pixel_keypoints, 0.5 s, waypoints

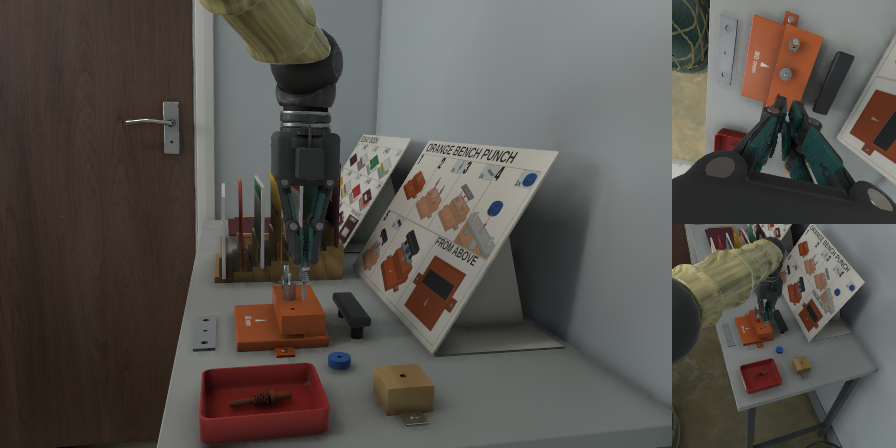R -43 30 676, -3 98 19, 98 -1 21, 7. Camera 287, 3 -98 -18

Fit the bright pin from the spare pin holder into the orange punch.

R458407526449541527463541525
